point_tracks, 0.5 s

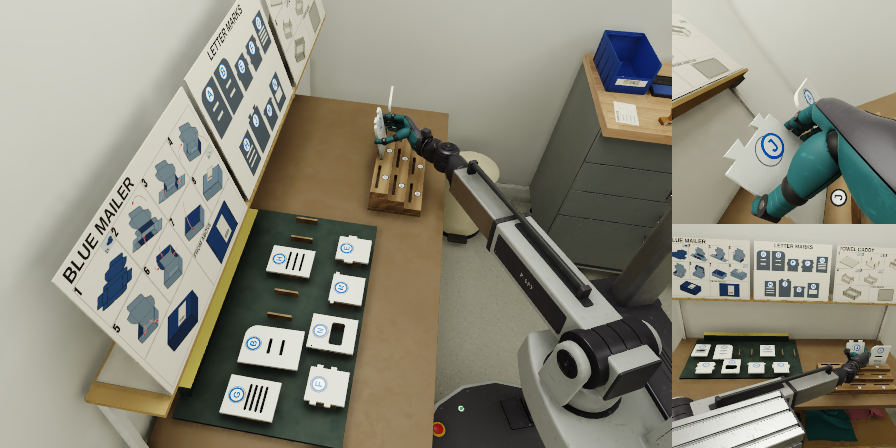R 139 -292 1580, -96 -3 27, 18 -80 57, 90, tips 15 -8 122, 21 98 121, 4 96 123, -12 96 120, -28 92 103. Base. Camera 1139, 3 -67 -75
0: (420.2, 126.3, 1.547)
1: (378.2, 140.0, 1.548)
2: (383.0, 115.0, 1.611)
3: (0.015, -0.008, 0.122)
4: (0.021, 0.098, 0.121)
5: (0.004, 0.096, 0.123)
6: (-0.012, 0.096, 0.120)
7: (-0.028, 0.092, 0.103)
base: (0.000, 0.000, 0.000)

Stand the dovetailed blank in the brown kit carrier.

0: (419.7, 127.9, 1.553)
1: (378.2, 139.2, 1.553)
2: (381.8, 118.3, 1.610)
3: (0.015, 0.008, 0.124)
4: (0.022, 0.094, 0.122)
5: (0.004, 0.090, 0.123)
6: (-0.013, 0.094, 0.120)
